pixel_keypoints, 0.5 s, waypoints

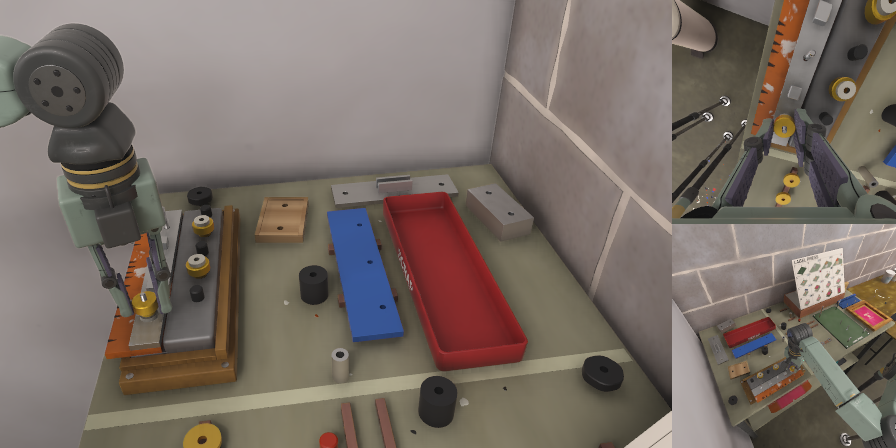R -212 76 592, 2 81 58, 91 -27 33, 26. Base. Camera 484, -3 -81 -59

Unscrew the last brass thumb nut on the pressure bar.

R277466500299621487313585512 B500500500
